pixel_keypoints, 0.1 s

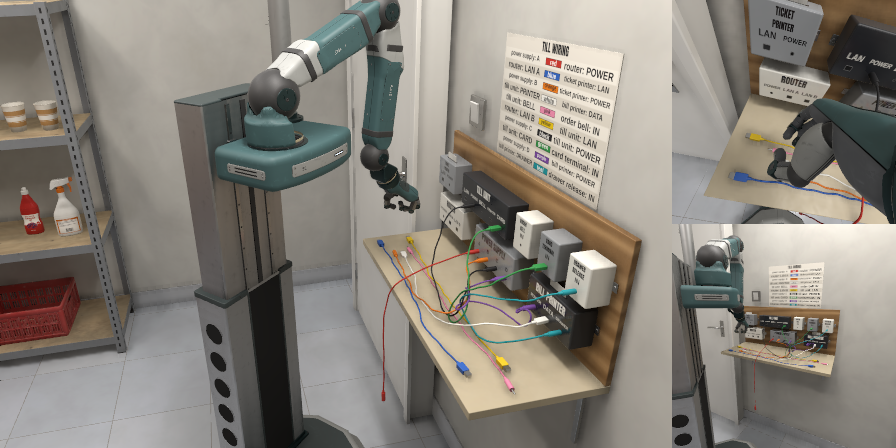R 184 -38 1631, -15 64 76, 98 17 5, 9, tips 18 30 106, 18 65 108, 6 43 74. Base. Camera 1664, -3 -91 -41

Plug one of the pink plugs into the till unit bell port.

R576458505561501502574502502t500500500i500500500m500500500 B500500500
